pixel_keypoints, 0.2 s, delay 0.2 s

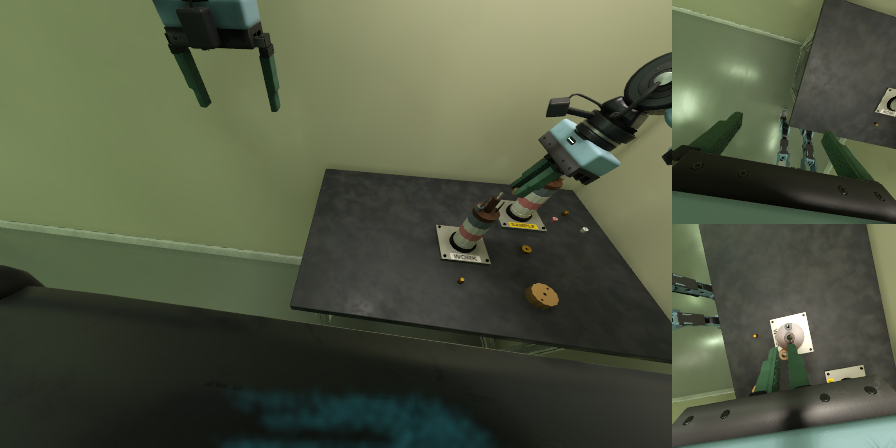R 382 -74 463, -34 55 76, 13 -78 62, 12. L -158 -202 363, 0 62 79, 99 10 -8, 110. Base. Camera 555, 0 -62 -79

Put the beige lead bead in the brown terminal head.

R735391576674460571671450553 L368157500 B500500500
